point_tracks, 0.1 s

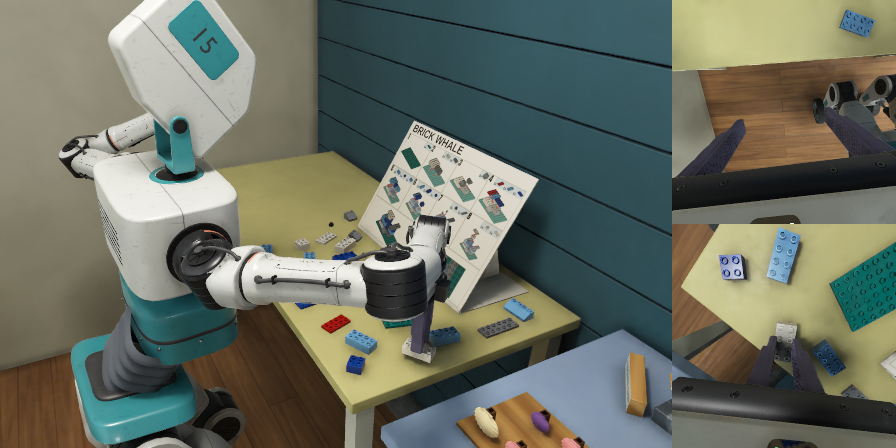R 175 246 1160, -1 89 46, 48 -39 78, 24. L -407 -72 1581, -1 89 45, 52 39 -76, 128. Base. Camera 1569, 1 -89 -45
0: (423.9, 293.0, 1.105)
1: (415.1, 347.0, 1.143)
2: (422.8, 335.1, 1.177)
10: (187.1, 157.6, 1.526)
11: (200.4, 207.2, 1.525)
12: (183.5, 188.5, 1.637)
base: (0.000, 0.000, 0.000)

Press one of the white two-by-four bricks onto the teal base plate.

0: (420.5, 273.1, 1.136)
1: (413.1, 323.1, 1.183)
2: (417.8, 318.7, 1.197)
10: (187.1, 157.6, 1.527)
11: (200.4, 207.2, 1.525)
12: (183.4, 188.5, 1.637)
